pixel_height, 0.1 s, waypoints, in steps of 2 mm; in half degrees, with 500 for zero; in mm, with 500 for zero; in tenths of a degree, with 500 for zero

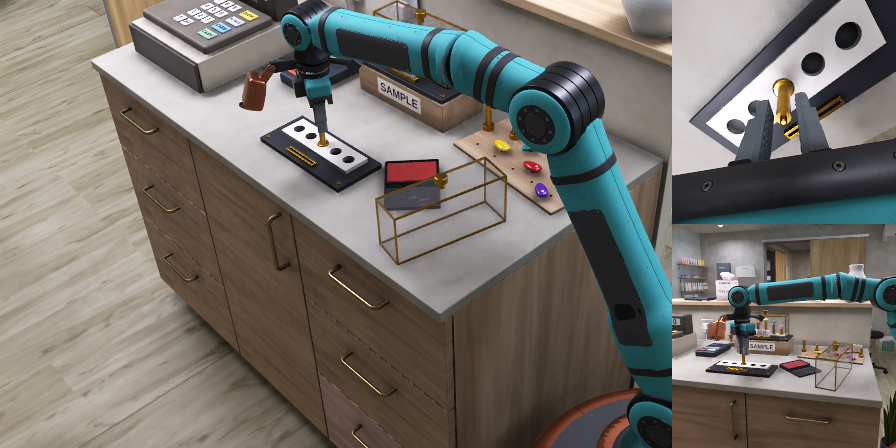R -137 1036 1609, 0 100 0, 19 0 -98, 22. Base. Camera 1971, -6 63 77, 99 10 0

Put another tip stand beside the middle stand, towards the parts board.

R322107485499501501500 B500500500
